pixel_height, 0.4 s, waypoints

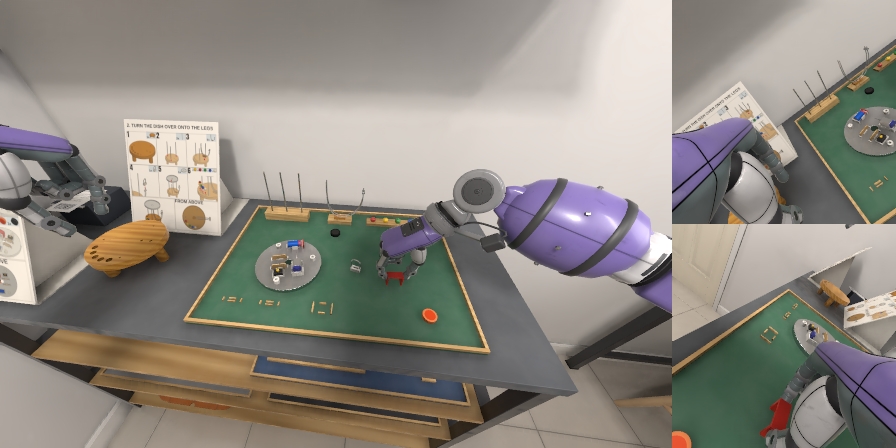R 124 381 300, 0 100 0, -100 0 4, 16, tips 15 25 124, 15 68 125, 6 43 67, -10 40 59. L -332 176 235, 0 100 1, -15 0 -99, 16, tips 15 -25 124, 15 -69 126, 7 -44 74, -10 -40 66. Base. Head 0 39. Camera 426, 0 63 78, 100 0 0

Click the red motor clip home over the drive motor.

R389265068500499500485t502522493i503479493m500501496r500501498 Lt500500500i500500500m500500500r500500500 B500500500 E500500
